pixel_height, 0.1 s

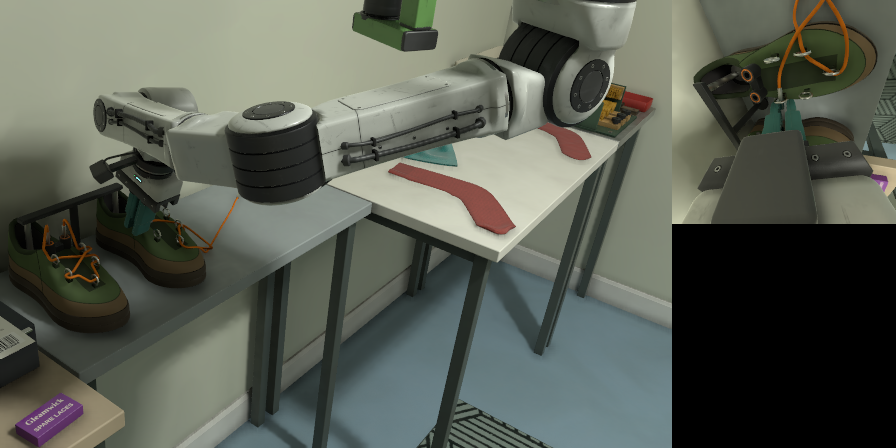R -271 564 1001, -27 94 20, 77 34 -54, 9. Camera 664, 5 47 88, 99 -10 0

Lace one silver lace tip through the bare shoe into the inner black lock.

R136221100500500501491
